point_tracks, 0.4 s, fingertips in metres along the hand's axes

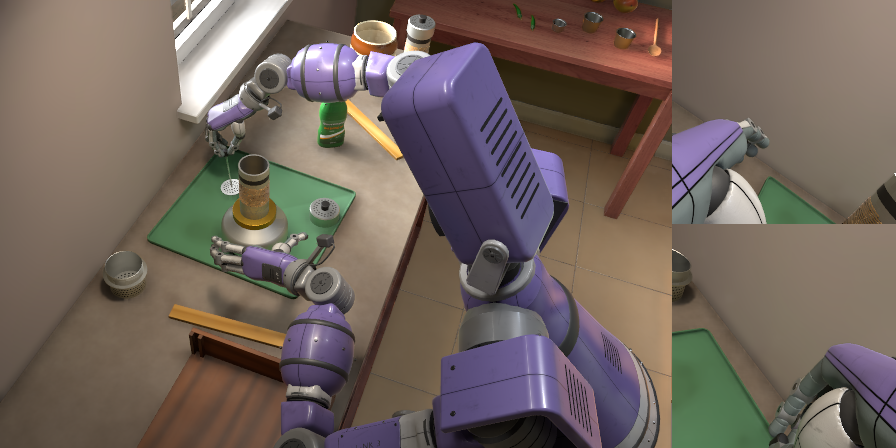R -242 -163 1513, -8 67 74, -99 2 -12, 3, tips 15 39 123, 21 59 125, 4 54 125, -13 51 122. L -147 23 1308, -18 -45 88, 98 -7 17, 96, tips 15 36 106, 21 -129 107, 4 -131 108, -12 -130 105. Base. Camera 1166, 8 -66 -75
0: (223.5, 106.2, 1.424)
1: (230.8, 149.2, 1.515)
2: (220.4, 149.2, 1.512)
3 thumb: (0.015, 0.039, 0.123)
4 index: (0.021, 0.059, 0.125)
5 middle: (0.004, 0.054, 0.125)
6 ring: (-0.013, 0.051, 0.122)
10: (263.5, 266.5, 1.203)
11: (288.2, 232.9, 1.318)
12: (227.4, 237.3, 1.298)
13 thumb: (0.015, 0.036, 0.106)
14 index: (0.021, -0.129, 0.107)
15 middle: (0.004, -0.131, 0.108)
16 ring: (-0.012, -0.130, 0.105)
base: (0.000, 0.000, 0.000)

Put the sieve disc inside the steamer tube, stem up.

0: (224.2, 79.9, 1.369)
1: (229.2, 124.7, 1.462)
2: (219.7, 124.9, 1.458)
3 thumb: (0.016, 0.047, 0.121)
4 index: (0.021, 0.051, 0.123)
5 middle: (0.004, 0.051, 0.123)
6 ring: (-0.013, 0.052, 0.122)
14 index: (0.021, -0.130, 0.107)
